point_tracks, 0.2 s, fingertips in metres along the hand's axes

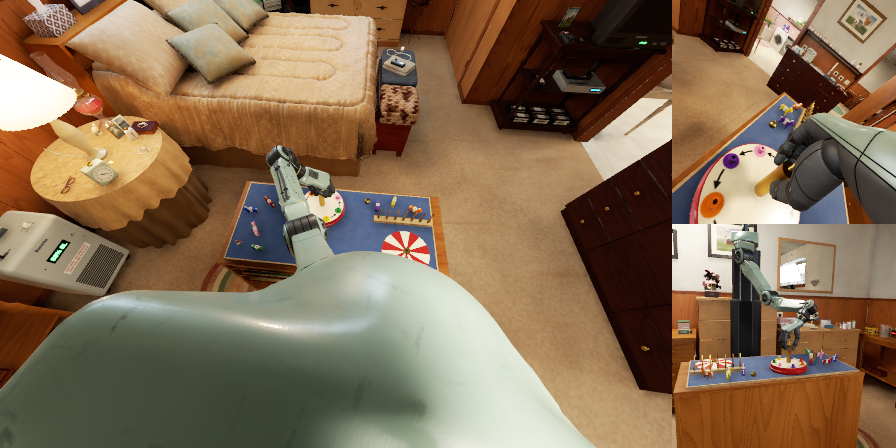R -63 -137 987, 5 47 88, 100 -1 -6, 22, tips 19 32 149, 31 73 149, 7 75 150, -14 52 67. Base. Head 21 62. Camera 1696, 0 -48 -88
0: (317.3, 173.5, 0.881)
1: (315.8, 191.9, 0.988)
2: (325.5, 191.7, 0.985)
3 thumb: (0.019, 0.032, 0.149)
4 index: (0.031, 0.073, 0.149)
5 middle: (0.007, 0.075, 0.150)
6 ring: (-0.014, 0.052, 0.067)
base: (0.000, 0.000, 0.000)
head: (0.374, 1.081)

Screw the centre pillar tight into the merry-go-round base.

0: (317.6, 174.2, 0.880)
1: (315.6, 193.5, 0.985)
2: (326.1, 191.0, 0.988)
3 thumb: (0.019, 0.029, 0.149)
4 index: (0.031, 0.076, 0.149)
5 middle: (0.007, 0.078, 0.150)
head: (0.372, 1.081)
